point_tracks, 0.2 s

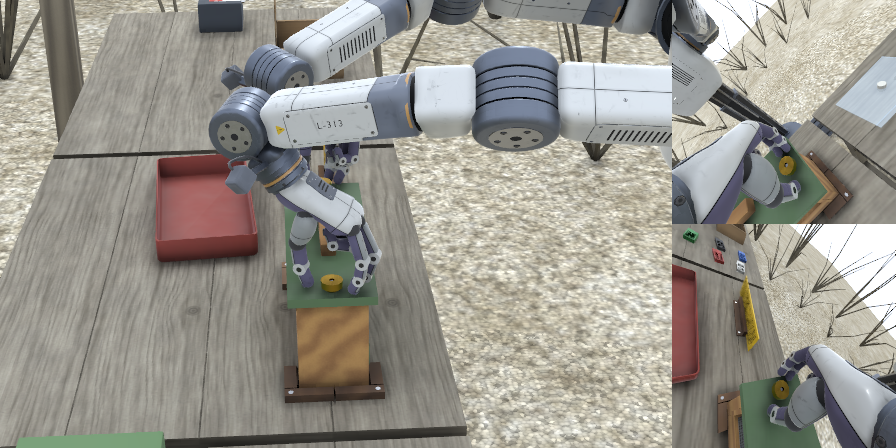R -22 -63 1645, 2 89 45, 60 -37 71, 44, tips 15 17 124, 24 76 126, 7 76 125, -10 40 66, -22 39 60. L -5 68 1385, 1 89 45, -99 -7 16, 44, tips 15 -17 124, 23 -76 125, 6 -76 126, -10 -40 66, -21 -40 59. Base. Camera 850, -1 -89 -45
0: (318.5, 103.3, 1.591)
1: (307.0, 187.5, 1.623)
2: (333.4, 172.5, 1.668)
3: (0.015, 0.017, 0.124)
4: (0.024, 0.076, 0.126)
5: (0.007, 0.076, 0.125)
6: (-0.010, 0.040, 0.066)
7: (-0.022, 0.039, 0.060)
10: (329.2, 190.5, 1.331)
11: (305.3, 276.2, 1.390)
12: (356.1, 279.9, 1.380)
13: (0.015, -0.017, 0.124)
14: (0.023, -0.076, 0.125)
15: (0.006, -0.076, 0.126)
16: (-0.010, -0.040, 0.066)
17: (-0.021, -0.040, 0.059)
base: (0.000, 0.000, 0.000)

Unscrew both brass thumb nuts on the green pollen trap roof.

0: (318.4, 102.6, 1.590)
1: (309.9, 185.2, 1.627)
2: (330.6, 173.4, 1.663)
3: (0.015, 0.027, 0.124)
4: (0.024, 0.066, 0.126)
5: (0.007, 0.067, 0.125)
7: (-0.021, 0.039, 0.060)
10: (328.3, 189.3, 1.330)
11: (309.4, 275.5, 1.388)
12: (350.3, 278.5, 1.380)
13: (0.015, -0.026, 0.124)
14: (0.023, -0.067, 0.125)
15: (0.006, -0.067, 0.126)
16: (-0.010, -0.040, 0.067)
